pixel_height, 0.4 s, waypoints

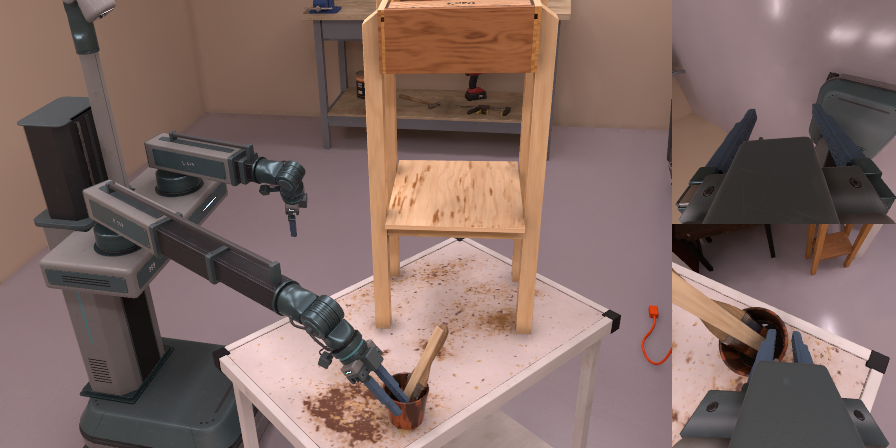R 58 1023 1084, 59 78 -22, -50 13 -86, 22. L -194 1041 1909, -6 86 51, -8 50 -86, 80. Camera 1096, -3 49 87, 100 7 0

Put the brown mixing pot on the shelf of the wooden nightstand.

R398404069501499503500 L294219055501500500500
